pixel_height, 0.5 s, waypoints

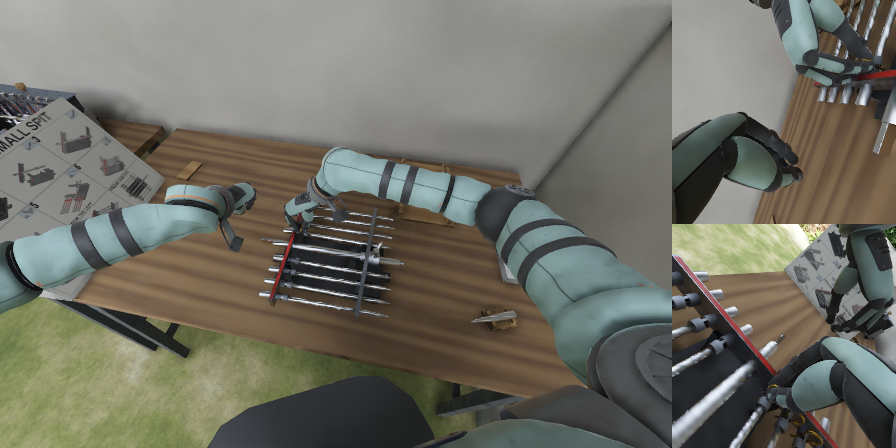R -73 516 399, 2 100 -2, -100 3 6, 0, tips 14 35 104, 18 45 106, 3 43 104. L -203 468 420, -24 91 34, -49 19 -85, 3, tips 13 -32 105, 18 -47 105, 3 -47 105. Base. Camera 614, 2 78 63, 100 -2 0

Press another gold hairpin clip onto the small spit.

R301227100500500499500t501517492i499488495m501494497 L243207145500500500501t501500500i500500500m500501500 B500500500
